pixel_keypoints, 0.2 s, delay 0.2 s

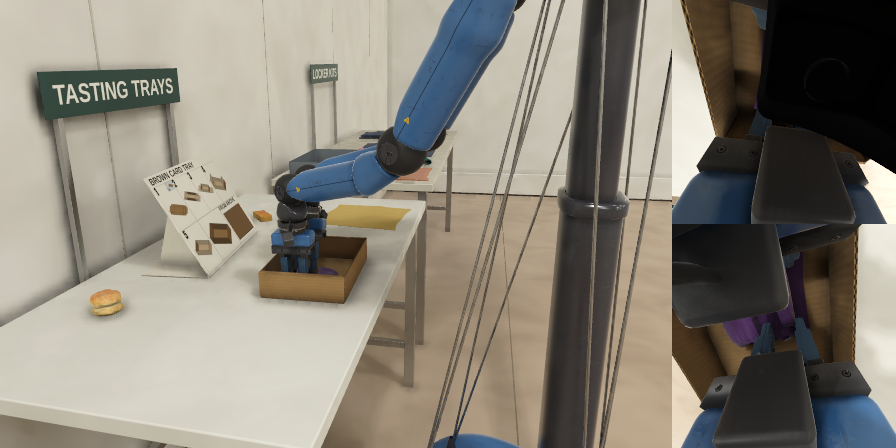R -79 107 1403, -3 100 1, -97 -3 24, 32. L -98 135 1319, 3 96 28, 98 3 -22, 31. Base. Camera 531, -2 -96 -28

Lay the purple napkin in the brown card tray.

R465479498471549499455548497 L450498498461571499444568498 B500500500
